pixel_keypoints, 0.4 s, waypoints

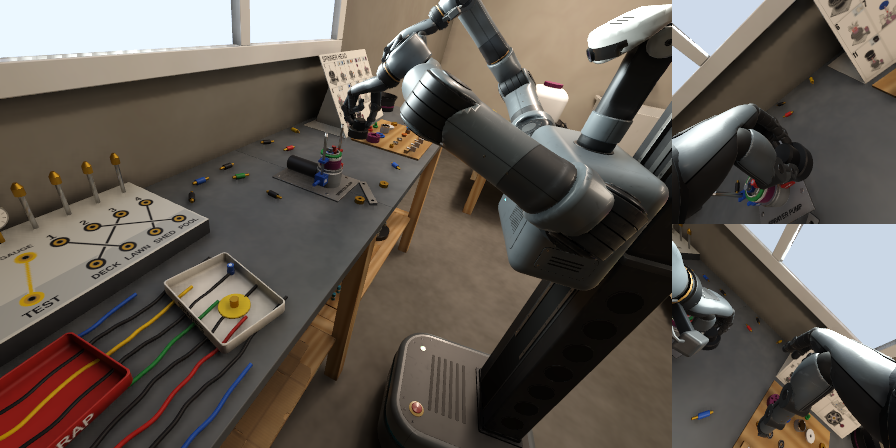R 205 -470 981, -13 81 57, -94 -28 18, 96, tips 17 -13 122, 29 106 123, 6 107 125, -18 107 121. L 69 -295 936, -13 81 57, 89 35 -30, 28, tips 16 -23 124, 25 -68 125, 6 -68 125, -14 -43 56. Base. Camera 442, 13 -81 -57

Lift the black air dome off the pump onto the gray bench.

R577196499t500500500 L527326559525387558515383552t501483496i499507498m500509497r500500500 B500500500
